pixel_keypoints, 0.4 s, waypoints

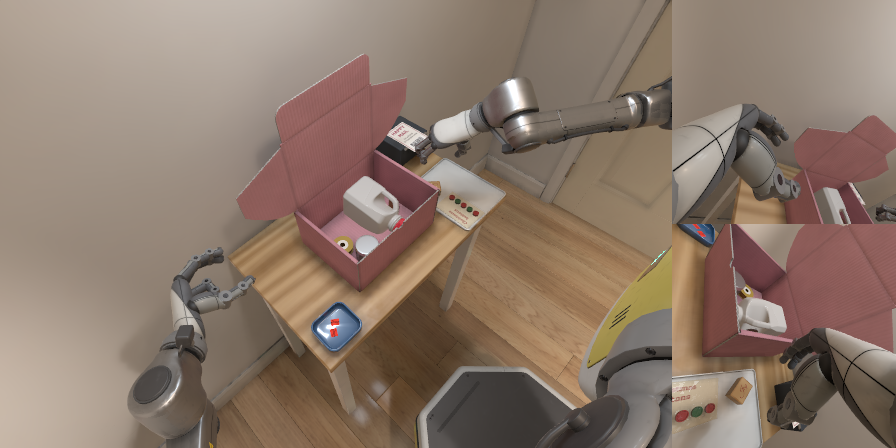R 268 -173 964, 8 27 96, -100 4 8, 69, tips 12 8 134, 26 94 135, 7 94 136, -11 43 71. L -186 79 676, 60 -44 67, 79 45 -41, 65, tips 12 -10 134, 26 -91 136, 7 -91 135, -11 -43 71. Base. Camera 860, -9 -58 -81

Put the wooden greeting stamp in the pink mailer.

R610391558617420552586422551t500499500i500500500m500500500r500500500 L336624501413584499379547503t500499500i500500500m500500500r500500500 B500500500
